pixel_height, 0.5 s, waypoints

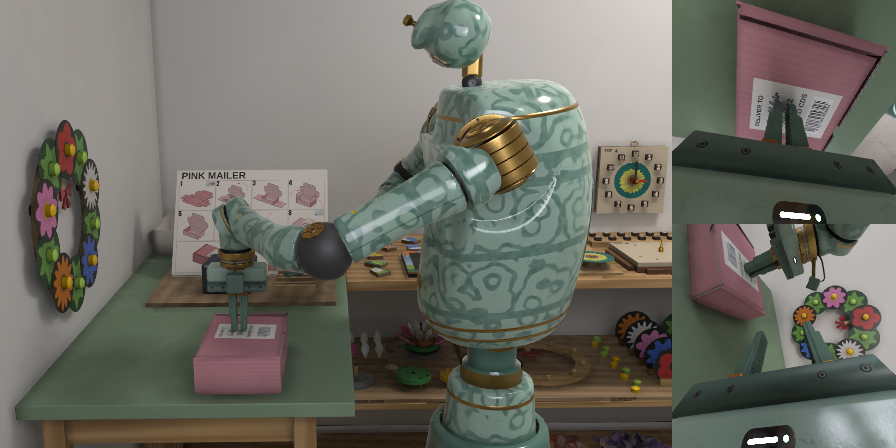R -109 444 1578, -75 12 -65, -17 -99 1, 50. L -193 518 1381, 0 100 0, 100 0 1, 7. Base. Camera 600, 0 22 97, 100 1 0

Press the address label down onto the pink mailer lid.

R286260154500500500500 L253321085500500499502
